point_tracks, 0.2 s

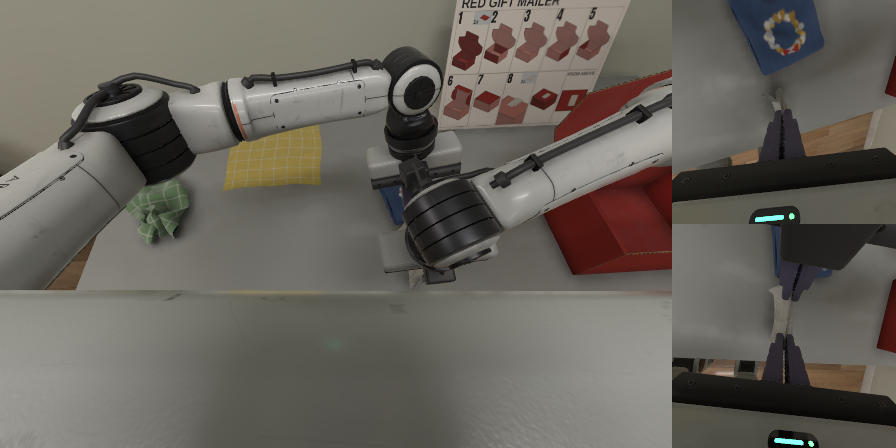R 154 64 472, 23 25 94, 97 -17 -19, 4. L 149 -7 510, 25 62 75, 97 -16 -19, 3. Base. Head 0 62. Camera 564, 0 -47 -88
0: (430.1, 248.7, 0.359)
1: (415.9, 260.5, 0.474)
2: (430.1, 258.5, 0.470)
10: (411.5, 170.8, 0.421)
11: (420.1, 218.2, 0.508)
12: (407.6, 220.1, 0.512)
base: (0.000, 0.000, 0.000)
head: (0.002, 1.082)

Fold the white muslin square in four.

0: (436.4, 249.9, 0.360)
1: (421.9, 261.4, 0.475)
2: (437.3, 259.2, 0.470)
10: (416.2, 172.0, 0.422)
11: (424.9, 219.0, 0.509)
12: (414.0, 220.8, 0.513)
head: (0.001, 1.081)
